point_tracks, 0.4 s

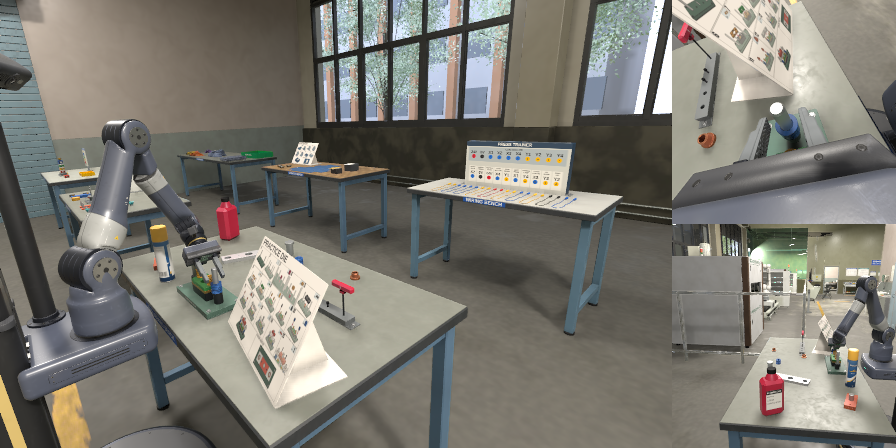R -387 166 1140, 55 74 -39, -75 22 -63, 42. Base. Camera 580, -4 -96 -29
0: (198.1, 246.3, 1.187)
1: (222.3, 272.3, 1.160)
2: (203.5, 278.3, 1.121)
base: (0.000, 0.000, 0.000)

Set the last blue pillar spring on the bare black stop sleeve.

0: (202.9, 226.3, 1.188)
1: (227.5, 252.5, 1.168)
2: (209.4, 257.9, 1.127)
